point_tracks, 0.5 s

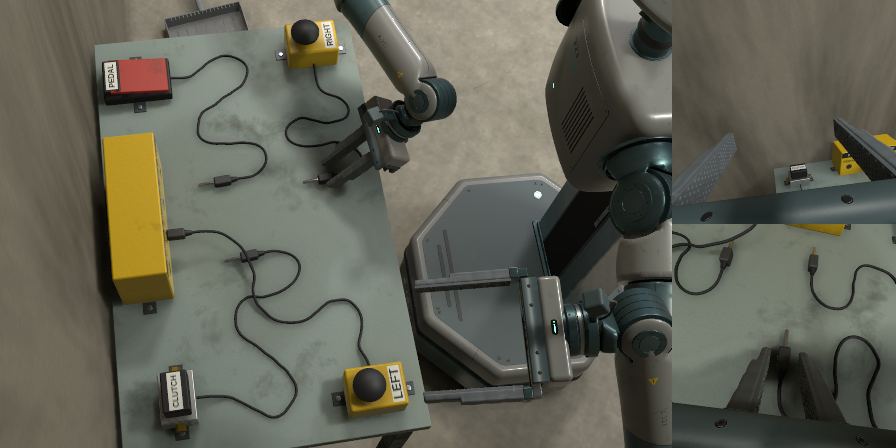R -7 -98 1699, -65 44 62, -24 -89 38, 36. L 115 145 1122, -99 9 10, -5 -94 33, 128. Base. Camera 1539, 7 -41 -91
0: (374.6, 139.1, 1.624)
1: (334.9, 183.9, 1.688)
2: (327.8, 158.0, 1.709)
10: (525.5, 332.3, 1.110)
11: (422.7, 282.1, 1.146)
12: (432.8, 399.6, 1.097)
base: (0.000, 0.000, 0.000)

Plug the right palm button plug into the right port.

0: (372.1, 142.3, 1.634)
1: (332.7, 186.7, 1.697)
2: (325.6, 161.0, 1.718)
10: (525.8, 332.3, 1.110)
11: (423.0, 282.2, 1.146)
12: (433.1, 399.6, 1.097)
